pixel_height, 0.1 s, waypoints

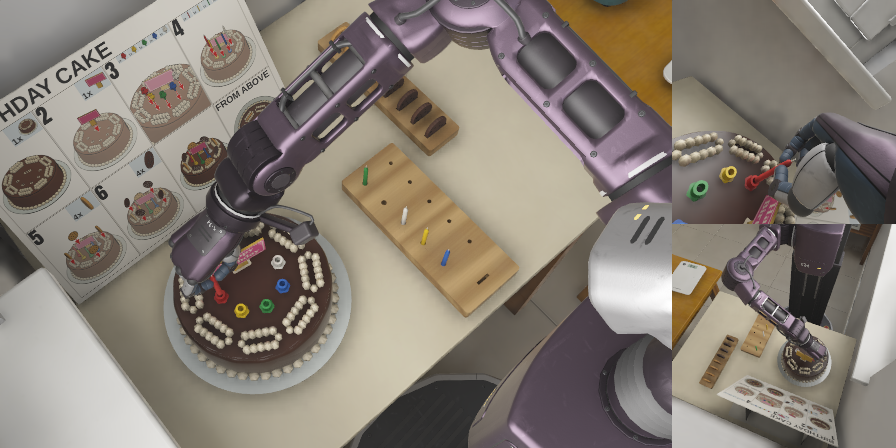R -155 831 284, -6 100 -4, -78 -7 -63, 0, tips 15 30 89, 16 46 91, 5 37 55, -9 35 48, -18 35 44. Base. Camera 991, -1 92 40, 100 1 0

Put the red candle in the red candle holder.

R212282155t501503498i501497499m500500500r500500500l501499501 B500500500
